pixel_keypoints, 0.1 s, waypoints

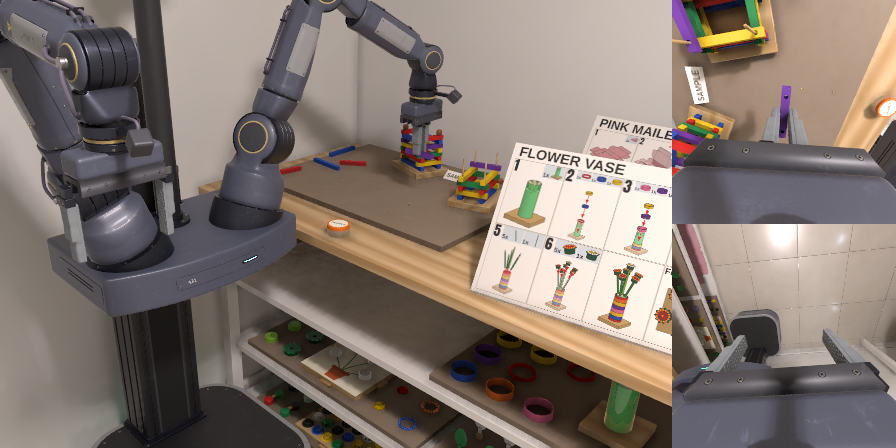R -270 17 817, -1 92 39, -71 27 -65, 110. L 208 -187 1598, -1 92 40, -69 28 -67, 11. Base. Camera 1426, 0 -92 -39

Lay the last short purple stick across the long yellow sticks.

R277383500 L608312486602385488607382485 B500500500
